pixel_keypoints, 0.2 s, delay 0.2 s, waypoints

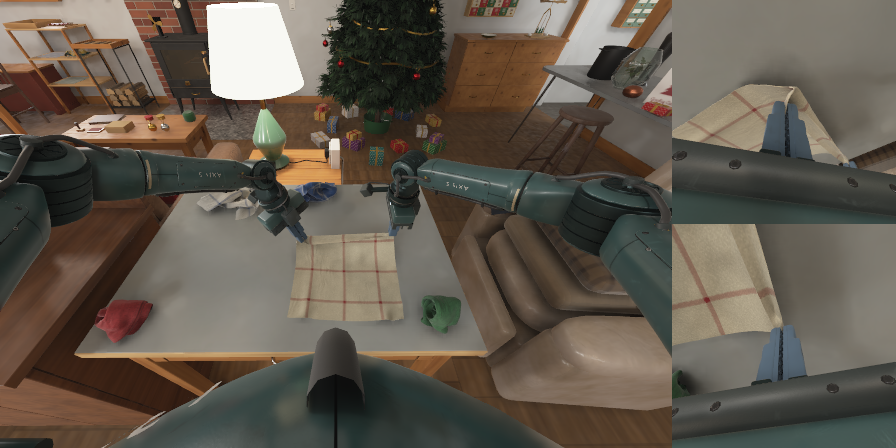R 155 18 673, 1 64 77, 0 -77 64, 2. L -94 33 659, 35 66 67, 67 -67 31, 2. Base. Head 0 45. Camera 1320, 0 -71 -71

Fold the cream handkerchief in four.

R564461494557515491555502499 L442469496468511498460522494 B500501500 E500501
